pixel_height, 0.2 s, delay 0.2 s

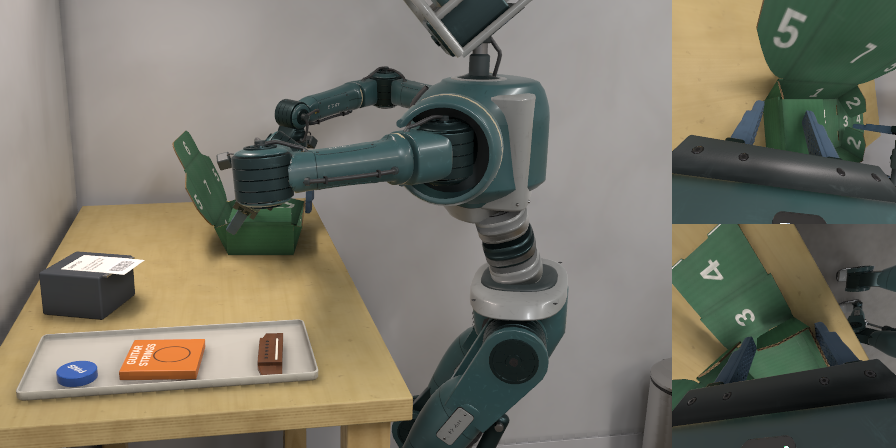R -104 459 1762, -4 100 4, 96 5 -27, 79. L -194 431 1549, -45 74 49, 27 -41 87, 52. Base. Camera 512, 0 27 96, 100 0 0

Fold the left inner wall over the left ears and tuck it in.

R289194076500499499531 L238218079499500500499 B500500500
